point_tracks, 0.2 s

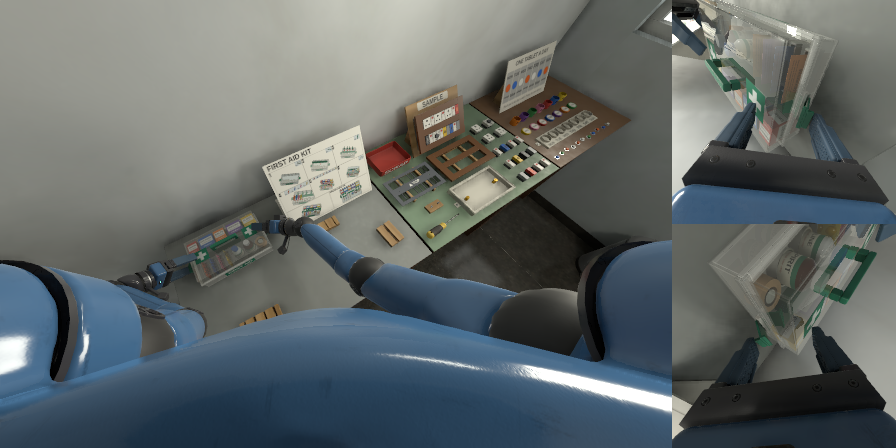R -293 12 905, -83 0 56, -56 -3 -83, 76. L -546 150 833, 46 -23 86, -56 67 48, 76. Base. Camera 876, 0 -47 -88
0: (283.0, 226.0, 0.837)
1: (271.8, 226.0, 0.944)
2: (252.1, 225.6, 0.865)
10: (150.6, 277.5, 0.730)
11: (185.2, 270.7, 0.856)
12: (191.5, 255.6, 0.810)
base: (0.000, 0.000, 0.000)

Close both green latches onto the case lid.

0: (282.9, 226.0, 0.837)
1: (267.9, 225.9, 0.928)
2: (256.4, 225.7, 0.882)
10: (150.6, 277.6, 0.730)
11: (186.3, 267.9, 0.847)
12: (190.2, 258.7, 0.819)
